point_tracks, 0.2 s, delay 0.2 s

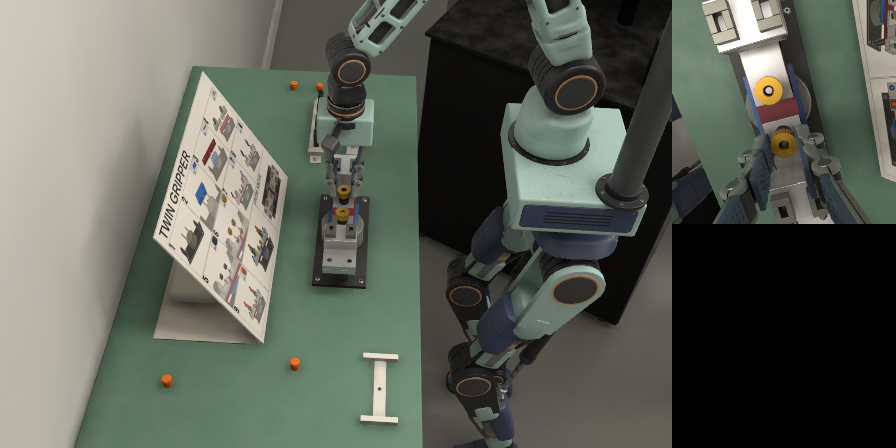R 15 -72 1470, -1 68 73, -100 -5 3, 24. Base. Camera 1144, 1 -69 -73
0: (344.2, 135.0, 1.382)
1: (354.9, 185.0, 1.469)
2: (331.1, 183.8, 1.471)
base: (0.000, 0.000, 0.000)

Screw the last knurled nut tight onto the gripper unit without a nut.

0: (344.2, 136.0, 1.385)
1: (351.0, 188.9, 1.466)
2: (335.2, 181.8, 1.478)
